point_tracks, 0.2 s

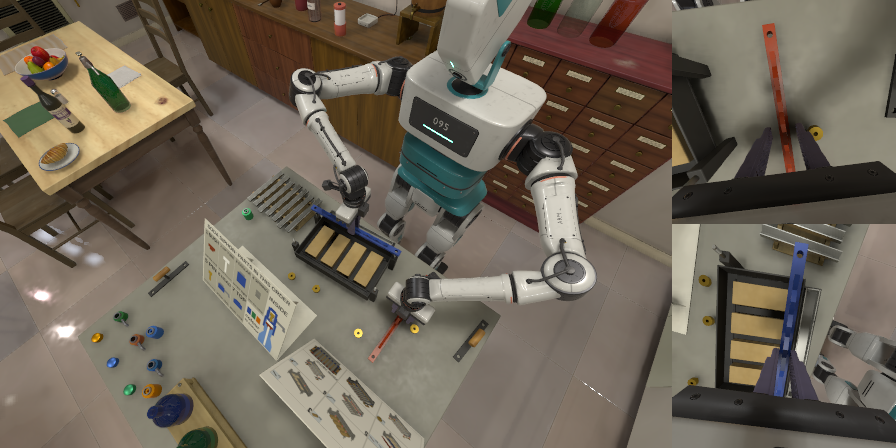R 60 13 961, 5 51 86, 55 -74 40, 19. L 219 298 927, 5 50 86, 77 53 -35, 44. Base. Camera 986, -5 -51 -86
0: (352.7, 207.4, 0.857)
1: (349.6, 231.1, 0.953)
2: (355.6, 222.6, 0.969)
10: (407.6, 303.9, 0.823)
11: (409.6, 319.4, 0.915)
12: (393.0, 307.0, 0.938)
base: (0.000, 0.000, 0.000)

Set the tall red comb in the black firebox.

0: (352.7, 207.1, 0.856)
1: (351.1, 228.8, 0.955)
2: (354.2, 224.4, 0.963)
10: (407.0, 304.8, 0.833)
11: (409.0, 320.1, 0.925)
12: (392.6, 307.8, 0.947)
